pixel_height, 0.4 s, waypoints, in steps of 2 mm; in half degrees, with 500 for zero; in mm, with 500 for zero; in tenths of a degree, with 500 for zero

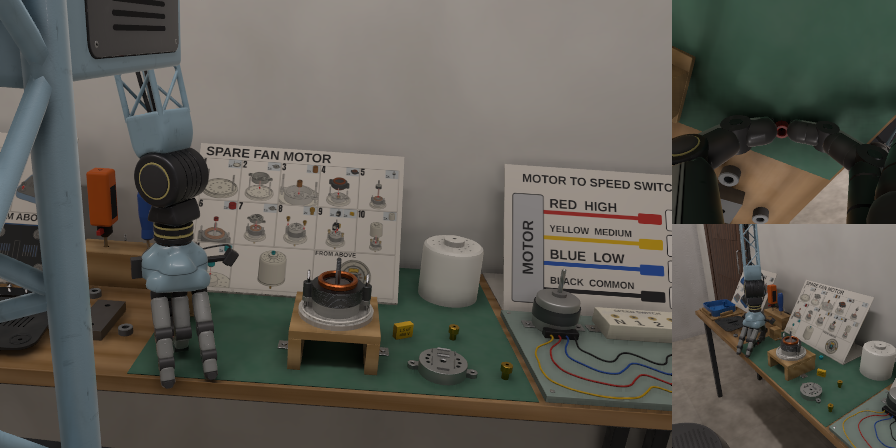R -230 499 842, 0 100 -2, 41 -2 -91, 9, tips 0 -19 158, 30 116 164, 0 13 160, -30 106 171. Base. Camera 1285, 2 32 95, 100 -6 0

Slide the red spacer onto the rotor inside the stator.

R176339394501500501491t500504499i500493505m500496497r500494504
